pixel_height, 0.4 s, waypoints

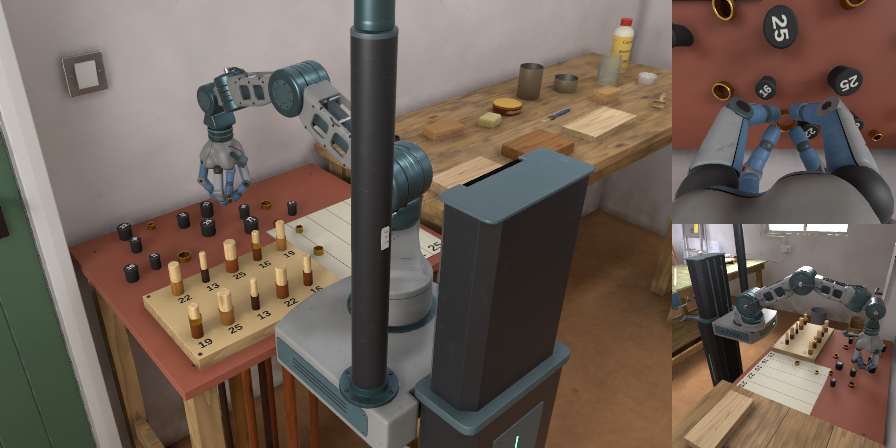R -287 770 1430, -3 100 3, -99 -3 12, 23, tips 0 -19 156, 23 0 157, 0 23 157, -20 0 157. Base. Camera 827, -1 51 86, 100 2 0

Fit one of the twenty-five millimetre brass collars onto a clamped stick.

R226203088499500499485t500518490i468500481m500468481r530500481 B500500500
